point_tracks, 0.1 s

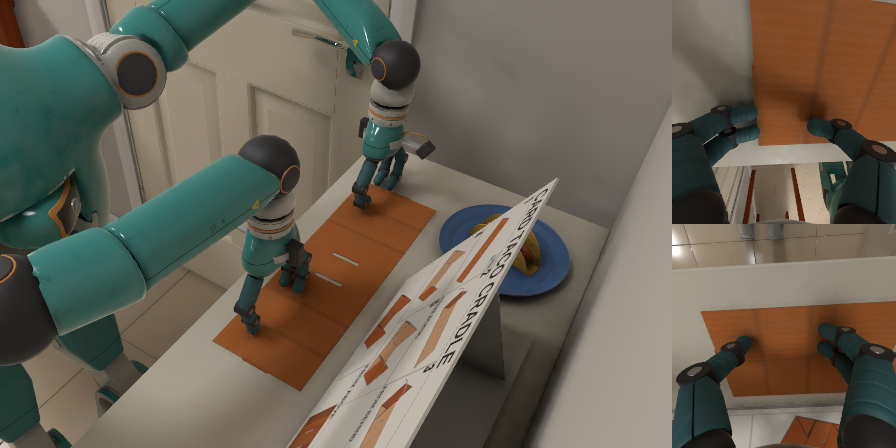R -87 107 866, -5 73 68, 52 -57 64, 73, tips 0 -45 146, 12 45 147, -12 46 147. L 65 -47 1061, -9 79 61, -51 49 -71, 48, tips 0 32 130, 12 -34 132, -12 -32 131. Base. Camera 686, 5 -73 -68
0: (269.5, 238.7, 0.784)
1: (251.3, 323.6, 0.836)
2: (290.8, 279.8, 0.895)
3: (0.000, -0.045, 0.146)
4: (0.012, 0.045, 0.147)
5: (-0.012, 0.046, 0.147)
10: (383.5, 132.6, 0.988)
11: (363.8, 204.3, 1.037)
12: (382.6, 185.8, 1.085)
13: (0.000, 0.032, 0.130)
14: (0.012, -0.034, 0.132)
15: (-0.012, -0.032, 0.131)
base: (0.000, 0.000, 0.000)

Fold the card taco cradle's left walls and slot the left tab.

0: (269.6, 243.3, 0.788)
1: (250.0, 328.5, 0.838)
2: (291.0, 283.2, 0.901)
3: (0.000, -0.047, 0.146)
4: (0.012, 0.047, 0.147)
5: (-0.012, 0.047, 0.146)
10: (383.2, 127.6, 0.977)
11: (363.6, 199.9, 1.027)
12: (381.7, 182.4, 1.073)
14: (0.012, -0.028, 0.130)
15: (-0.012, -0.031, 0.131)
